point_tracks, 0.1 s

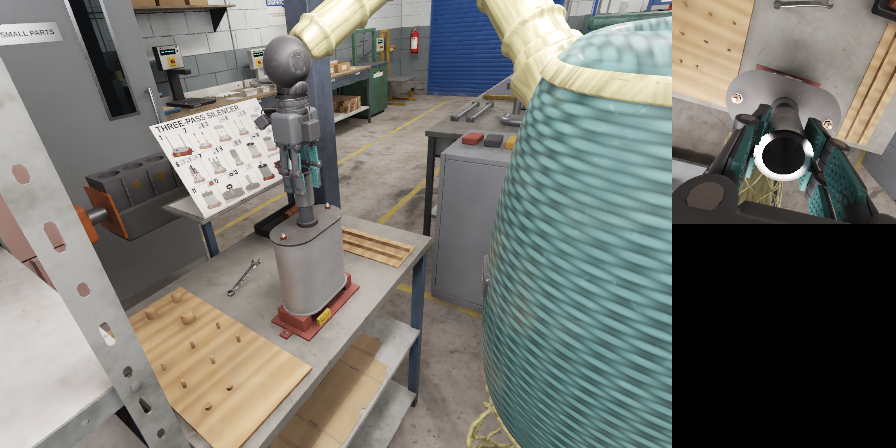R -71 -89 753, 7 87 49, 57 -43 69, 38. Base. Camera 627, -7 -87 -49
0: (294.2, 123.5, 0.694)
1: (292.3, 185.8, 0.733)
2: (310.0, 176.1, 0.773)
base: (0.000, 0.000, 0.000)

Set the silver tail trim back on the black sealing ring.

0: (294.6, 126.2, 0.696)
1: (293.9, 187.5, 0.737)
2: (309.2, 179.0, 0.772)
